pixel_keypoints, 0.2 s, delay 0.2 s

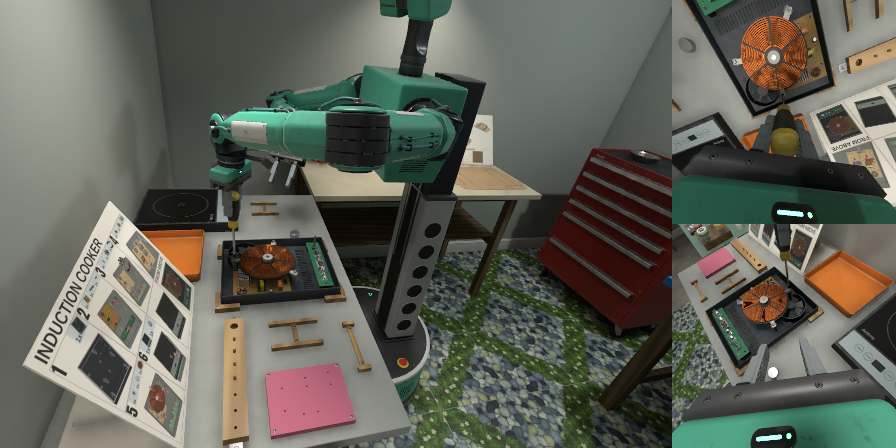R -176 -134 1106, -27 93 -24, -96 -23 16, 45. L -266 -40 901, -13 87 48, -30 43 -85, 29. Base. Camera 661, 12 -86 -50

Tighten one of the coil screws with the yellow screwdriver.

R455386500 L395408498394476512398472485 B500500500
